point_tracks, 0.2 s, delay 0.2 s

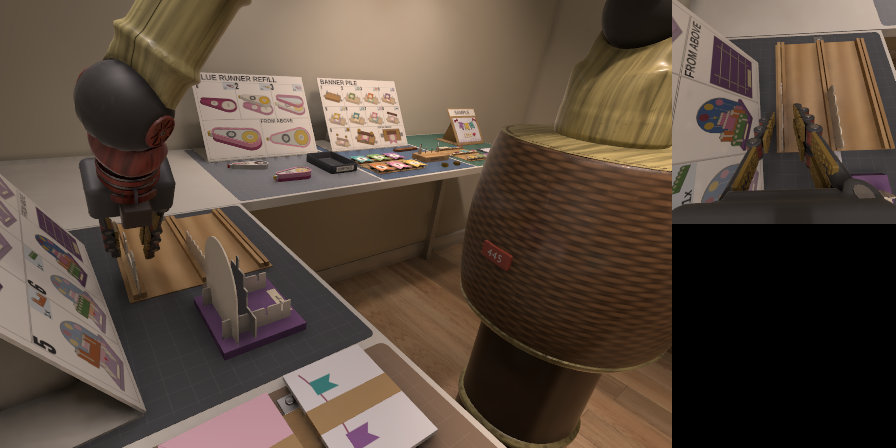R -309 29 560, -41 50 76, 82 -17 55, 30. Camera 356, 8 -91 -42
0: (129.1, 198.4, 0.468)
1: (111.4, 245.9, 0.546)
2: (148.5, 239.2, 0.573)

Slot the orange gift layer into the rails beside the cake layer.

0: (128.7, 220.0, 0.479)
1: (118.6, 262.6, 0.562)
2: (143.3, 257.3, 0.581)
